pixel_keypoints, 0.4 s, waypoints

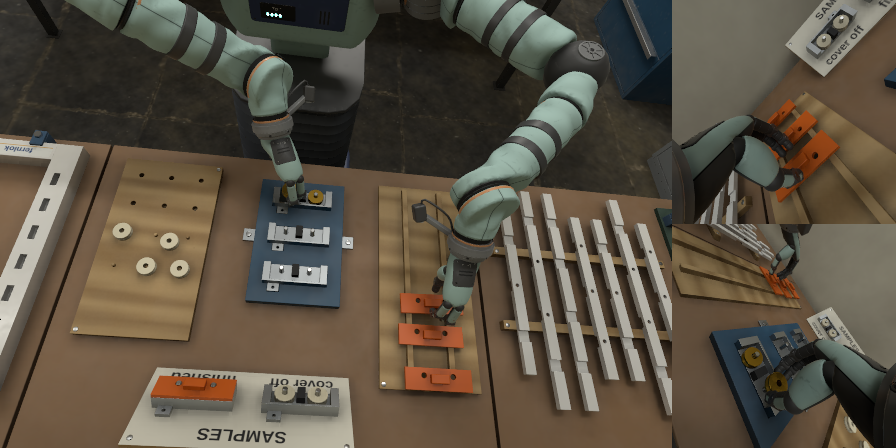R -84 -66 723, -10 43 90, 35 86 -37, 23, tips 13 22 104, 20 57 106, 5 58 105. L 169 127 660, -12 43 90, 2 -90 43, 26, tips 12 -20 104, 20 -58 105, 5 -59 106. Camera 677, 11 -43 -90

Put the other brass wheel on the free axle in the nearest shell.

R454389508451438503455457511t501511497i499495499m500495498 L629579500598589502601633498t500500500i500500500m500500500
